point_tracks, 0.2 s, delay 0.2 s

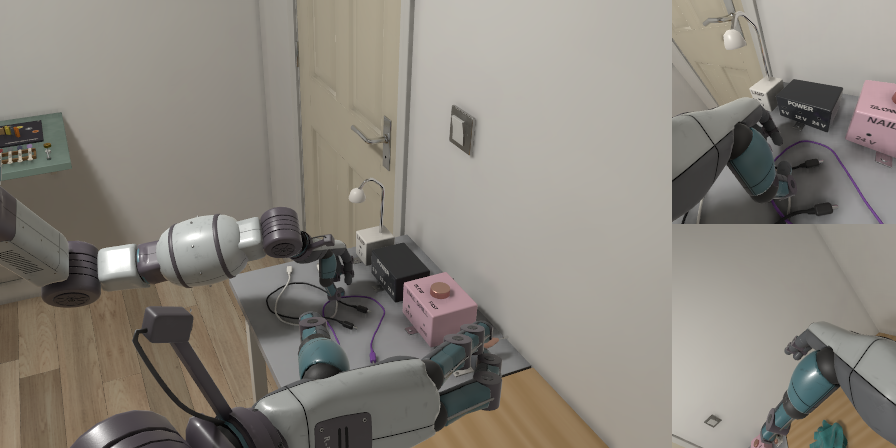R 48 94 585, 21 -26 94, 98 8 -20, 119, tips 21 -14 152, 30 130 154, 6 130 155. L 20 152 1601, 35 87 35, -32 47 -82, 17, tips 24 -32 133, 26 -84 135, 8 -55 93. Base. Camera 994, -1 -86 -51
0: (368.7, 408.0, 0.472)
1: (312.2, 326.2, 0.599)
2: (476.4, 344.5, 0.571)
3: (0.021, -0.014, 0.152)
4: (0.030, 0.130, 0.154)
5: (0.006, 0.130, 0.155)
10: (325.2, 244.6, 1.558)
11: (341.1, 293.7, 1.585)
12: (346.2, 284.8, 1.616)
13: (0.024, -0.032, 0.133)
14: (0.026, -0.084, 0.135)
15: (0.008, -0.055, 0.093)
base: (0.000, 0.000, 0.000)

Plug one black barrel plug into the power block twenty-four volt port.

0: (368.1, 408.2, 0.471)
1: (311.7, 326.1, 0.598)
2: (475.9, 344.4, 0.571)
10: (329.6, 250.8, 1.562)
11: (344.6, 299.8, 1.590)
12: (349.6, 290.8, 1.621)
13: (0.024, -0.031, 0.133)
14: (0.025, -0.084, 0.135)
15: (0.009, -0.055, 0.093)
